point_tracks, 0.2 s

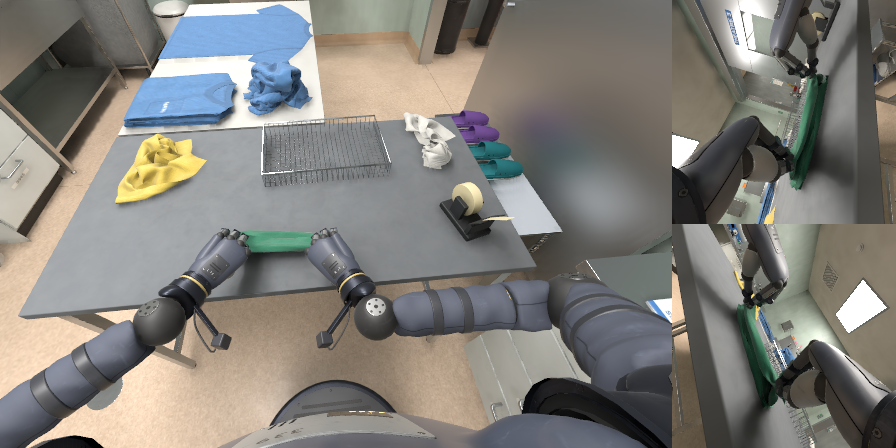R -32 51 639, -8 -21 97, -69 -69 -21, 0, tips 11 39 124, 17 48 125, 4 48 126, -13 47 122, -28 50 110. L -210 53 637, -6 -22 97, -72 69 11, 0, tips 13 -38 125, 20 -49 125, 3 -47 126, -12 -47 122, -28 -49 109. Base. Head -6 54. Camera 1437, 0 -58 -81
0: (322.6, 264.5, 0.522)
1: (323.9, 248.6, 0.641)
2: (317.7, 242.6, 0.637)
3: (0.011, 0.039, 0.124)
4: (0.017, 0.048, 0.125)
5: (0.004, 0.048, 0.126)
6: (-0.013, 0.047, 0.122)
7: (-0.028, 0.050, 0.110)
10: (224.9, 265.9, 0.520)
11: (238.6, 249.4, 0.638)
12: (244.7, 243.4, 0.636)
13: (0.013, -0.038, 0.125)
14: (0.020, -0.049, 0.125)
15: (0.003, -0.047, 0.126)
16: (-0.012, -0.047, 0.122)
17: (-0.028, -0.049, 0.109)
base: (0.000, 0.000, 0.000)
head: (-0.102, 0.948)

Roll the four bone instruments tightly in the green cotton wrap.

0: (323.4, 270.0, 0.526)
1: (324.3, 251.8, 0.644)
2: (318.1, 246.0, 0.640)
3: (0.018, 0.060, 0.116)
4: (0.019, 0.036, 0.120)
5: (0.004, 0.041, 0.122)
6: (-0.012, 0.047, 0.122)
10: (226.1, 271.6, 0.524)
11: (239.3, 252.8, 0.642)
12: (245.4, 246.9, 0.639)
13: (0.017, -0.063, 0.115)
14: (0.020, -0.040, 0.120)
15: (0.004, -0.041, 0.122)
16: (-0.012, -0.048, 0.122)
17: (-0.028, -0.050, 0.109)
head: (-0.105, 0.947)
